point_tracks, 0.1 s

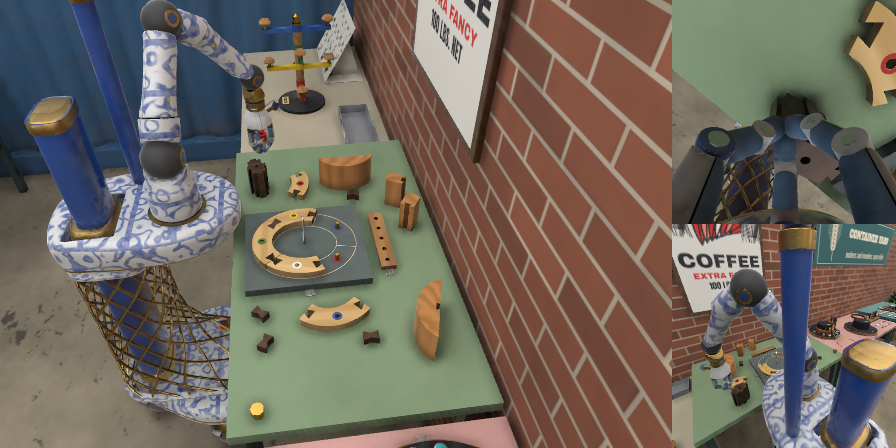R -248 -252 1691, 2 75 66, 42 60 -68, 0, tips 0 -7 147, 7 4 147, -6 5 147. Base. Camera 1068, -2 -74 -67
0: (256.0, 115.1, 1.612)
1: (259.3, 145.7, 1.698)
2: (261.3, 148.7, 1.685)
3: (0.000, -0.007, 0.147)
4: (0.007, 0.004, 0.147)
5: (-0.006, 0.005, 0.147)
base: (0.000, 0.000, 0.000)

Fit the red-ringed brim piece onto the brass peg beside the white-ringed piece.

0: (256.0, 115.2, 1.611)
1: (259.3, 145.8, 1.698)
2: (261.3, 148.7, 1.684)
3: (0.000, -0.004, 0.145)
4: (0.003, 0.002, 0.145)
5: (-0.001, 0.002, 0.144)
base: (0.002, 0.002, 0.000)
